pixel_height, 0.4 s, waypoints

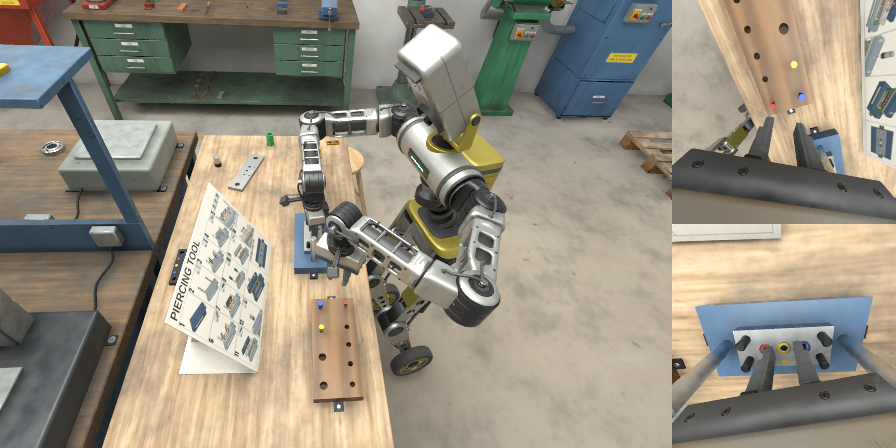R -27 856 768, 1 100 0, -24 0 97, 27. L 47 745 518, 0 100 -1, -90 0 44, 29. Base. Camera 921, 4 73 69, 100 -5 0

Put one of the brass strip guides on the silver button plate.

R313216127500500500498 L337276176 B500500500
